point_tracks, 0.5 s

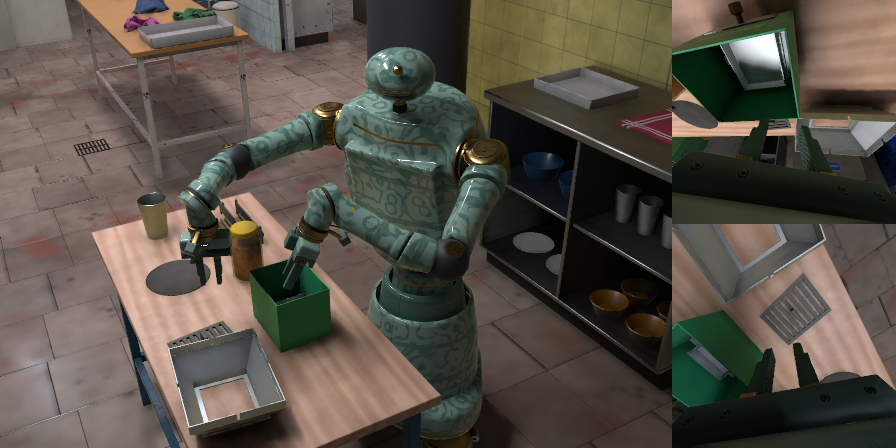R -292 128 1679, 4 87 49, -100 7 -5, 26. L -109 123 1648, -42 81 41, 9 49 -87, 41. Base. Camera 1111, -4 -87 -49
0: (203.6, 233.6, 1.620)
1: (220.1, 277.1, 1.680)
2: (200.2, 278.6, 1.678)
10: (308.8, 234.8, 1.599)
11: (288.1, 284.2, 1.622)
12: (287.3, 269.6, 1.675)
base: (0.000, 0.000, 0.000)

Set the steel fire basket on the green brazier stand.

0: (203.8, 233.5, 1.620)
1: (220.2, 277.0, 1.680)
2: (200.3, 278.5, 1.678)
10: (309.0, 234.7, 1.599)
11: (288.2, 284.1, 1.622)
12: (287.4, 269.4, 1.675)
base: (0.039, 0.044, -0.093)
